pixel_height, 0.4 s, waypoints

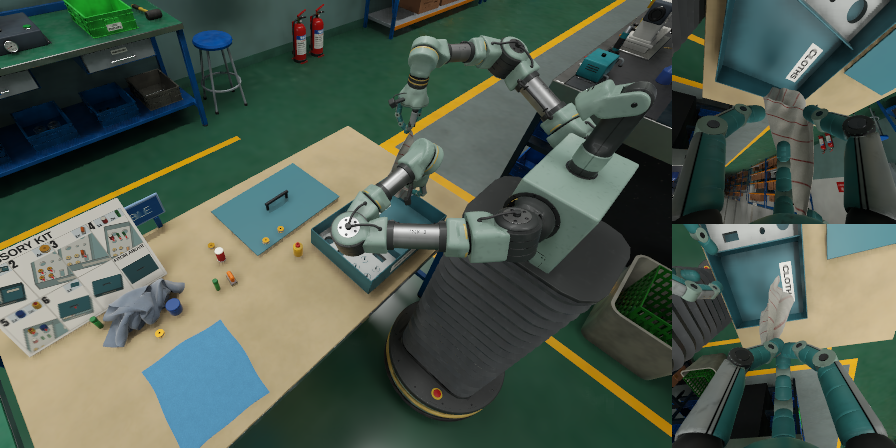R 269 656 974, 0 100 0, -9 0 100, 0, tips 0 -9 148, 2 3 145, -7 3 148. L 274 766 817, 6 88 48, -96 18 -22, 50, tips 0 33 147, 28 -16 146, -28 -17 146. Base. Camera 1062, 4 77 64, 100 -5 0

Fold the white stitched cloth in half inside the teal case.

R406126410500504500546t500533476i469480469m537479464 L395185272521526514501t500500500i500500500m500500500 B500500500
